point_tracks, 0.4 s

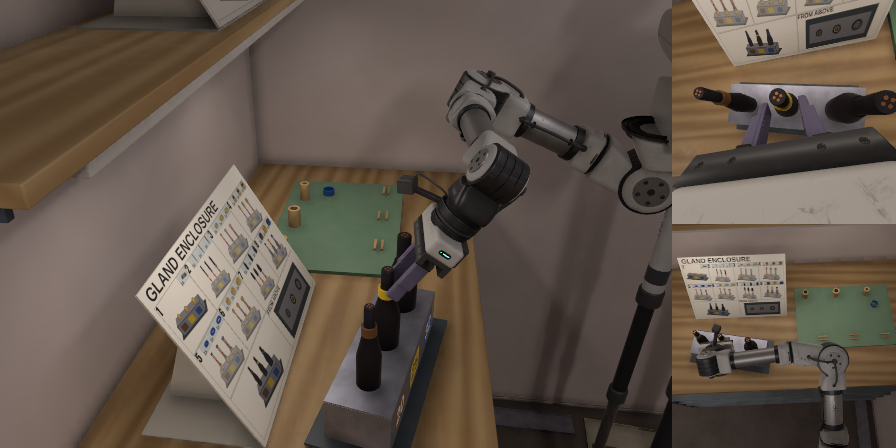R 91 89 880, -56 70 44, 8 -48 87, 39. Base. Camera 708, -1 -87 -49
0: (446.8, 226.4, 0.827)
1: (395.4, 293.3, 0.855)
2: (395.1, 270.9, 0.906)
base: (0.000, 0.000, 0.000)

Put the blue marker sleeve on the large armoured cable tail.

0: (489.0, 197.8, 0.857)
1: (437.8, 263.6, 0.883)
2: (435.5, 242.3, 0.938)
